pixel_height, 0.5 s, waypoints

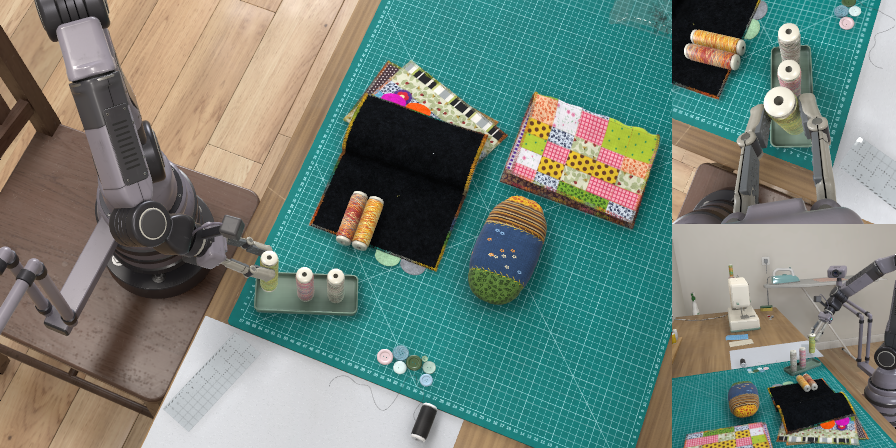R -104 1422 567, 72 69 2, 13 -11 -99, 24. Camera 1550, 0 92 40, 100 0 0

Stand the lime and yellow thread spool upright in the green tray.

R264270099511508494491
